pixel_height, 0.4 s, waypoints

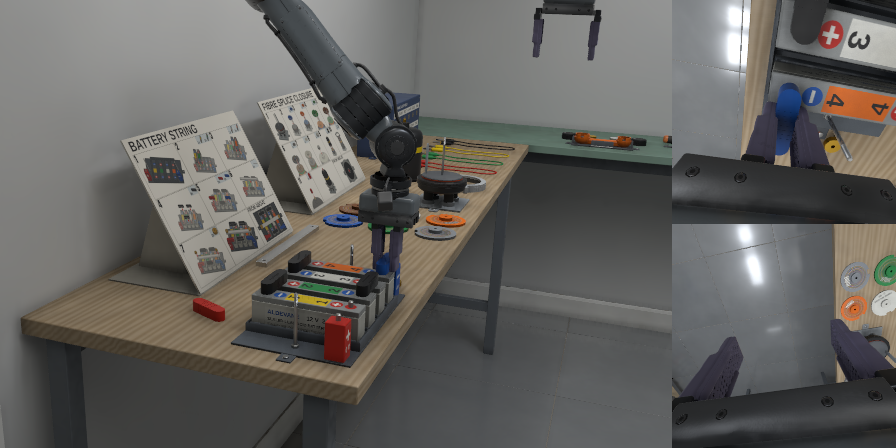R 456 93 1559, 0 100 0, -94 0 34, 94. L 101 440 1256, 0 100 -1, -94 0 34, 19. Base. Camera 516, 1 29 96, 100 -3 0

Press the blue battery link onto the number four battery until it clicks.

R562052422 L385260078500500500512 B500500500
